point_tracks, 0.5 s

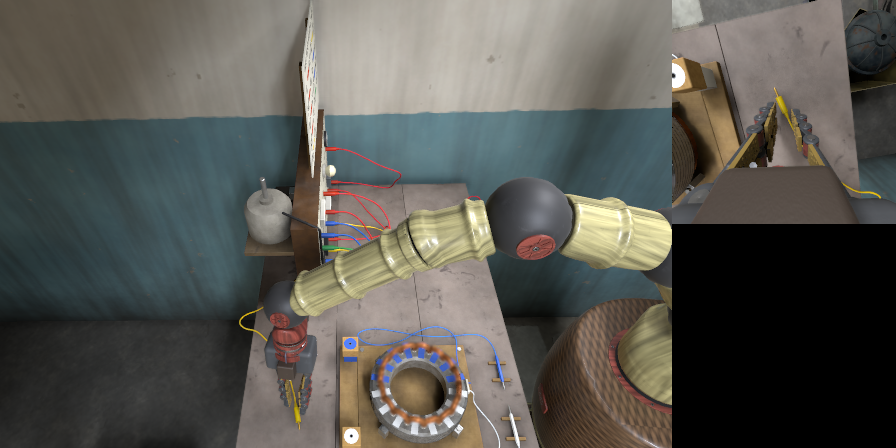R -85 368 946, 0 82 57, -99 -9 14, 23. Base. Camera 984, -3 -68 -73
0: (291.3, 361.0, 0.877)
1: (304.6, 399.1, 0.943)
2: (284.9, 396.2, 0.949)
base: (0.000, 0.000, 0.000)

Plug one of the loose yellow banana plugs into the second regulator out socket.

0: (288.3, 362.3, 0.877)
1: (304.3, 396.8, 0.949)
2: (284.0, 399.1, 0.946)
